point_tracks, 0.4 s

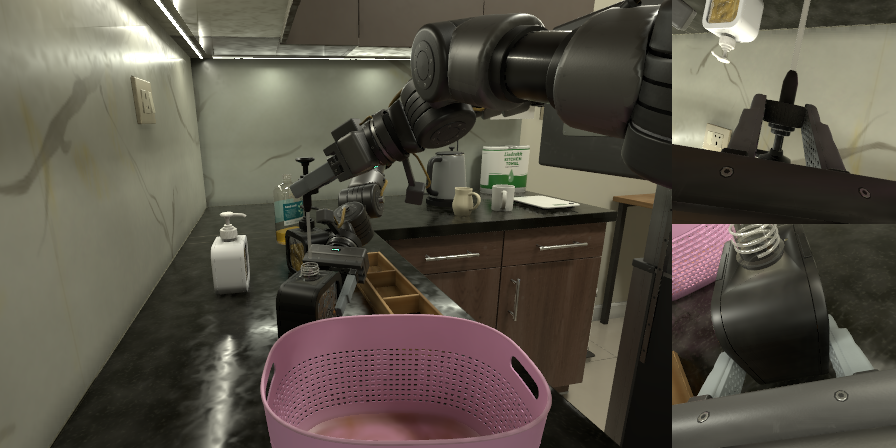R -28 133 632, -30 63 -72, -94 -6 34, 64. L -42 -55 555, -79 40 46, -39 24 -89, 33. Camera 331, -3 -97 -25
0: (339.4, 253.4, 0.718)
1: (342.1, 306.2, 0.618)
2: (295.7, 299.8, 0.647)
10: (374.9, 144.1, 0.500)
11: (297.2, 188.0, 0.531)
12: (314.0, 182.5, 0.579)

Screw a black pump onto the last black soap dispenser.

0: (339.3, 253.4, 0.718)
1: (339.2, 305.8, 0.620)
2: (298.2, 300.2, 0.645)
10: (372.7, 184.4, 0.515)
11: (303.9, 224.4, 0.561)
12: (310.0, 221.2, 0.579)
